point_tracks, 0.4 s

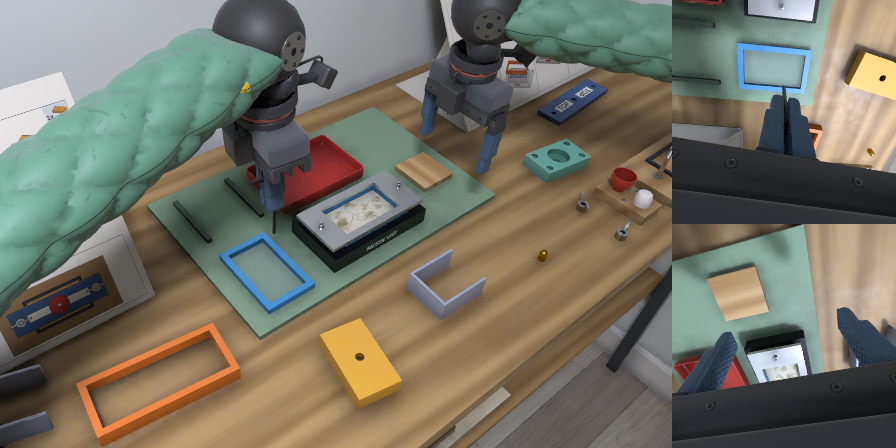R 174 -116 915, -6 71 71, 63 57 -52, 100. L -76 -32 743, -2 69 72, 53 62 -58, 4. Base. Camera 667, 6 -71 -70
0: (471.1, 71.9, 0.830)
1: (424.7, 123.6, 0.946)
2: (484.7, 165.4, 0.883)
10: (264.4, 113.3, 0.656)
11: (275.7, 201.9, 0.736)
12: (266.5, 190.1, 0.750)
base: (0.000, 0.000, 0.000)

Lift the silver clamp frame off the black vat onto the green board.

0: (409.1, 97.2, 0.809)
1: (369.1, 146.9, 0.925)
2: (426.6, 191.5, 0.862)
10: (189.6, 139.5, 0.594)
11: (210.0, 232.6, 0.674)
12: (202.6, 221.3, 0.686)
